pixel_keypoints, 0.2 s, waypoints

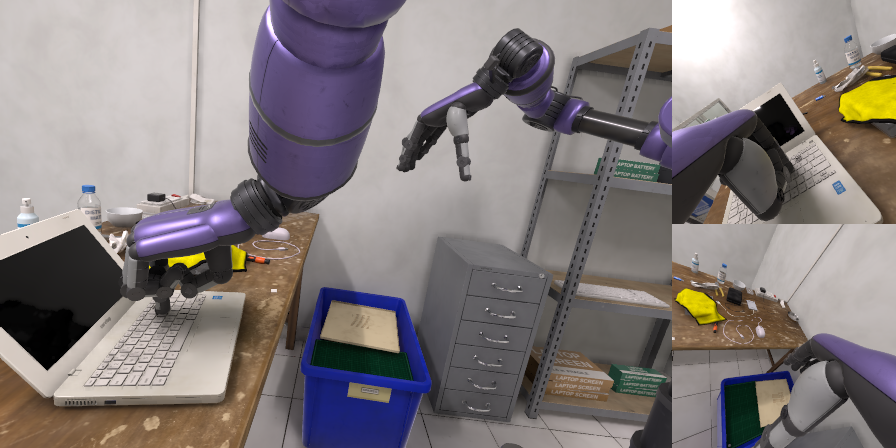R 278 -161 940, -13 97 22, -69 -25 68, 168, tips 26 -18 216, 37 182 218, 7 183 219, -22 184 213, -49 181 180. L -306 144 583, -35 90 27, 93 29 23, 0, tips 37 -77 140, 30 -86 219, 10 -77 130, -17 -70 116, -39 -68 104. Camera 350, 13 -97 -22

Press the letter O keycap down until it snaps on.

R603351499 L346507487338599487326595487t500500501i500498501m500500500r500500500l500500501
